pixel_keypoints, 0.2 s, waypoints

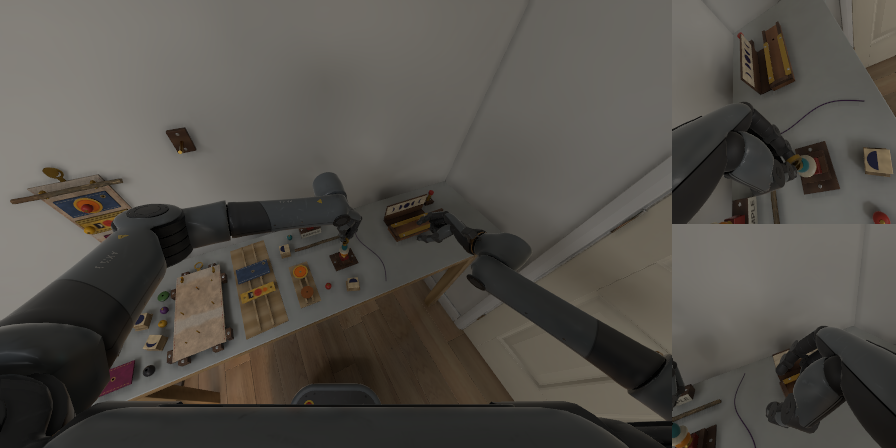R 261 19 678, -68 24 69, 29 -78 56, 21, tips 16 20 123, 26 72 125, 6 44 75, -13 40 66. L 29 42 734, -21 76 61, -72 30 -62, 0, tips 17 -38 123, 24 -53 124, 6 -53 123, -13 -41 62. Base. Head 0 50. Camera 730, 0 -64 -77

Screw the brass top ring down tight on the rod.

R627493500584518496585498503t500500500i500500500m500500500r500500500 L520478484506517502511517495t504468484i499517492m500515492r500500497 B500500500 E501499
